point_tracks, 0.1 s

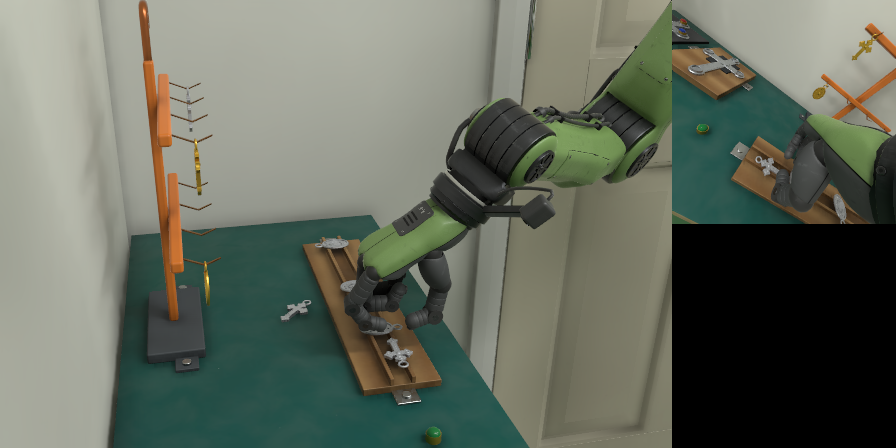R 61 110 756, -4 91 42, -98 5 -18, 9, tips 17 30 106, 18 64 108, 6 44 75, -10 41 66. Camera 438, 0 -92 -40
0: (402.5, 224.2, 0.705)
1: (407.5, 328.9, 0.759)
2: (380.2, 331.0, 0.753)
3: (0.017, 0.030, 0.106)
4: (0.018, 0.064, 0.108)
5: (0.006, 0.044, 0.075)
6: (-0.010, 0.041, 0.066)

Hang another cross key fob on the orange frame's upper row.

0: (400.7, 236.3, 0.711)
1: (407.1, 339.7, 0.764)
2: (379.8, 342.1, 0.759)
4: (0.018, 0.065, 0.108)
